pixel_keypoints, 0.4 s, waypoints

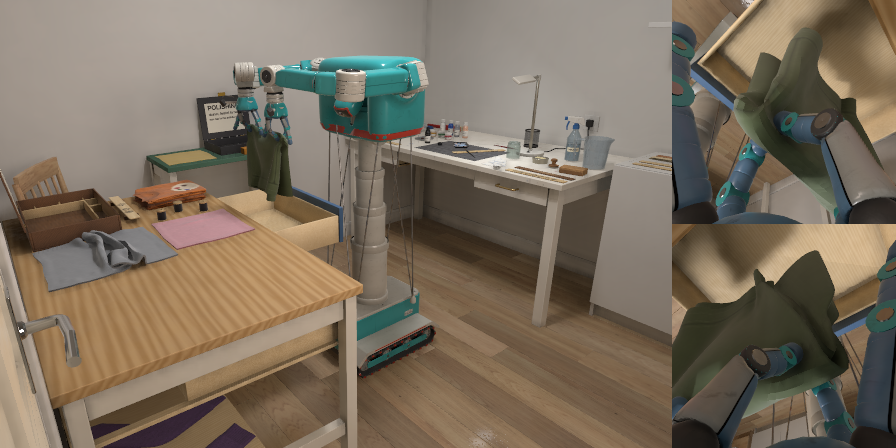R -333 -355 1903, 1 94 34, 68 -26 69, 4, tips 0 9 118, 83 0 119, 0 26 121, -75 0 122. L -205 -298 1755, 2 94 35, -76 24 -60, 2, tips 0 -1 119, 75 0 122, 0 -16 120, -85 0 118. Base. Camera 1383, -2 -94 -35

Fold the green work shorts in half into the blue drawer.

R407314516408361519411361515t500514487i502500498m500471484r500500499 L436323518437374520439373516t500483486i501500499m500526483r500500500 B500500499
